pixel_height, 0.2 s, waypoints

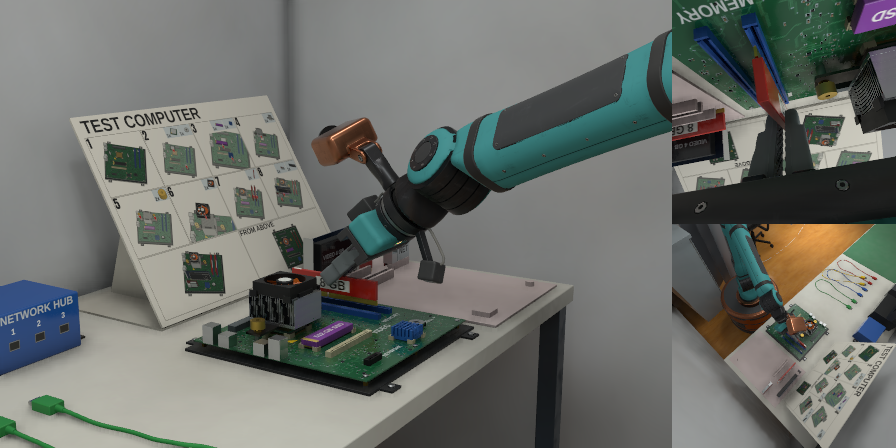R -4 327 1180, -62 67 40, -55 0 -84, 5. Camera 388, 0 22 98, 100 1 0

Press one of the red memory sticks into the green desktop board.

R334272061500500500496
